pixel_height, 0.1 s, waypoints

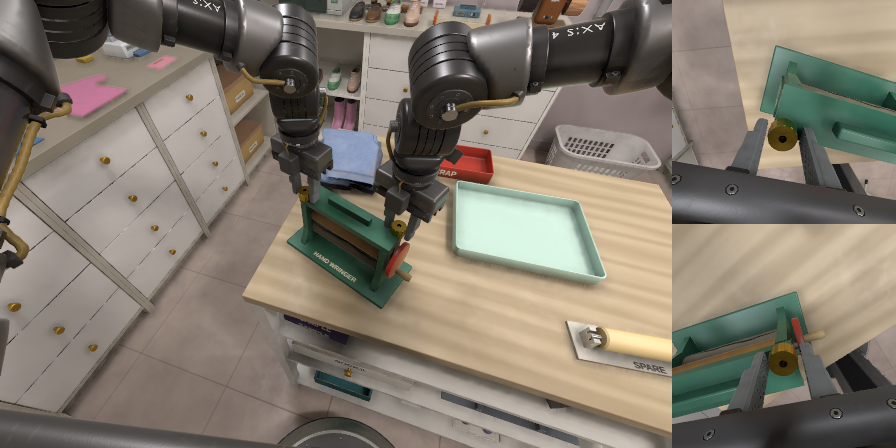R 119 422 352, 0 100 0, 73 0 -69, 35. L -63 421 448, 0 100 0, 81 0 -59, 36. Base. Camera 587, 0 76 65, 100 0 0

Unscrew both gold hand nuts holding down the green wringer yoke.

R398226165500536500500 L304191165500536500500 B500500500
